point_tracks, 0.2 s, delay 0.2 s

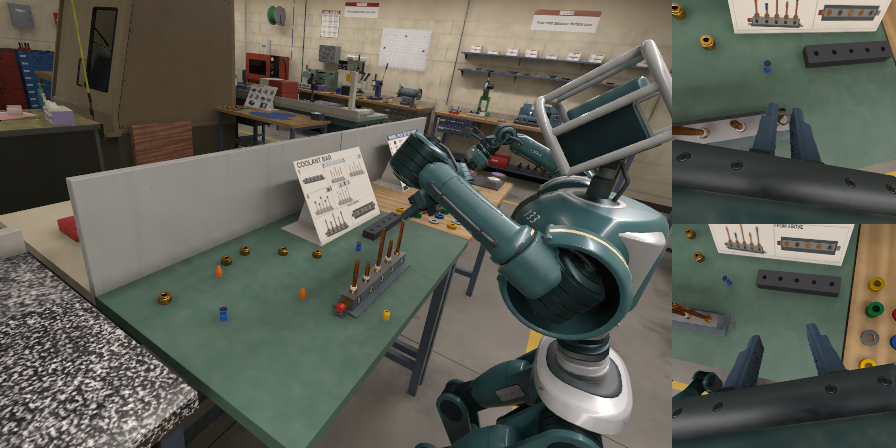R 403 -166 1235, -68 60 43, 22 -40 89, 50. L 218 -28 1073, -46 43 77, 80 -17 58, 15. Base. Camera 586, 10 -90 -42
0: (480.5, 151.5, 1.183)
1: (451.8, 178.0, 1.204)
2: (450.3, 172.4, 1.267)
10: (434.4, 193.9, 0.980)
11: (411.3, 212.8, 1.083)
12: (403.3, 214.6, 1.063)
base: (0.000, 0.000, 0.000)

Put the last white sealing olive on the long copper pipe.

0: (480.4, 151.6, 1.184)
1: (451.7, 178.1, 1.204)
2: (450.2, 172.5, 1.267)
10: (430.4, 195.3, 0.992)
11: (406.1, 214.3, 1.090)
12: (401.6, 215.3, 1.079)
